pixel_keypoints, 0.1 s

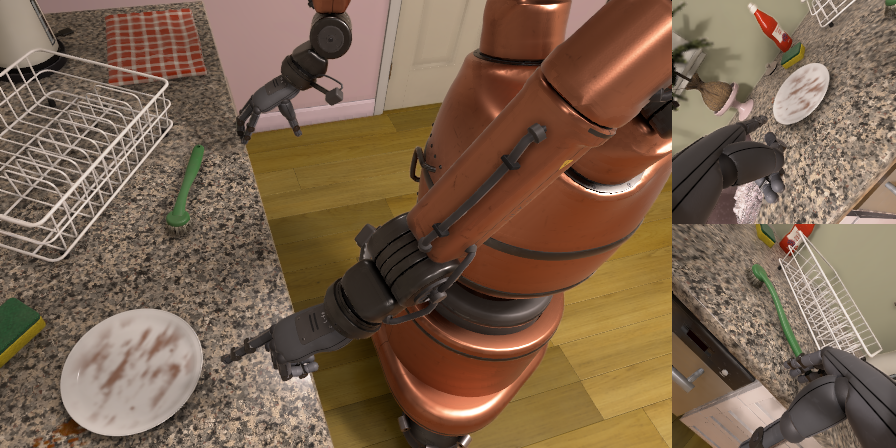R -119 -164 952, -7 65 76, -96 15 -21, 81, tips 13 -10 103, 18 90 104, 3 89 105, -11 90 102. L -44 161 614, -7 65 76, 96 -15 21, 0, tips 24 -70 73, 23 -121 82, 4 -29 83, -7 -27 84. Camera 1477, 7 -65 -76

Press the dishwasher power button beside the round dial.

R433282500456362498413369502t499523502i502507497m500482501r499482503 L463621500t501500500i500500500m501505490r500505490
